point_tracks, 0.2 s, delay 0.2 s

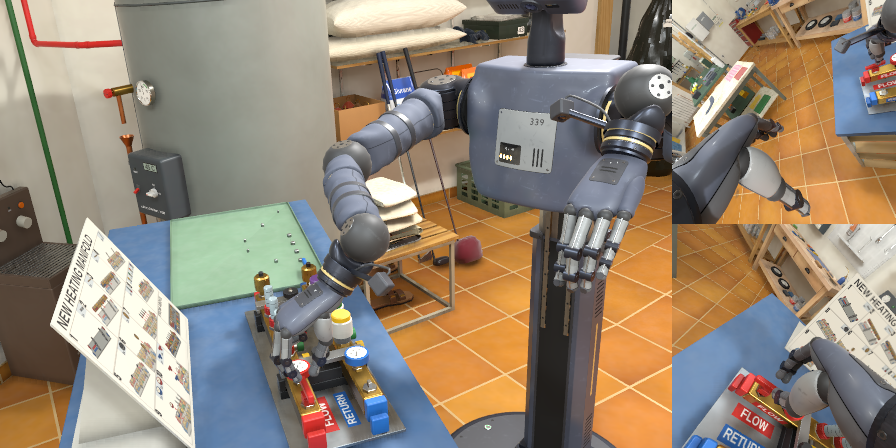R -48 221 964, 1 93 36, -93 13 -33, 12, tips 15 33 124, 21 60 125, 8 59 125, -10 43 56, -22 42 51. L 319 47 815, 8 92 38, 70 -32 64, 96, tips 15 12 123, 21 -106 124, 4 -106 125, -13 -107 122, -28 -104 102. Base. Camera 682, -8 -92 -38
0: (301.1, 298.8, 0.921)
1: (313.4, 367.5, 0.969)
2: (293.2, 371.9, 0.959)
3: (0.015, 0.033, 0.124)
4: (0.021, 0.060, 0.125)
5: (0.008, 0.059, 0.125)
6: (-0.010, 0.043, 0.056)
7: (-0.022, 0.042, 0.051)
10: (592.0, 170.5, 0.770)
11: (604.3, 244.6, 0.852)
12: (563.6, 277.2, 0.778)
13: (0.015, 0.012, 0.123)
14: (0.021, -0.106, 0.124)
15: (0.004, -0.106, 0.125)
16: (-0.013, -0.107, 0.122)
17: (-0.028, -0.104, 0.102)
base: (0.000, 0.000, 0.000)

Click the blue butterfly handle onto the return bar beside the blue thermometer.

0: (298.0, 253.6, 0.983)
1: (312.8, 319.6, 1.033)
2: (287.7, 324.2, 1.020)
3: (0.015, 0.028, 0.124)
4: (0.023, 0.065, 0.125)
5: (0.008, 0.065, 0.125)
6: (-0.010, 0.042, 0.063)
7: (-0.022, 0.039, 0.057)
10: (591.6, 170.0, 0.771)
11: (604.0, 244.2, 0.853)
12: (563.4, 276.6, 0.779)
base: (0.000, 0.000, -0.001)
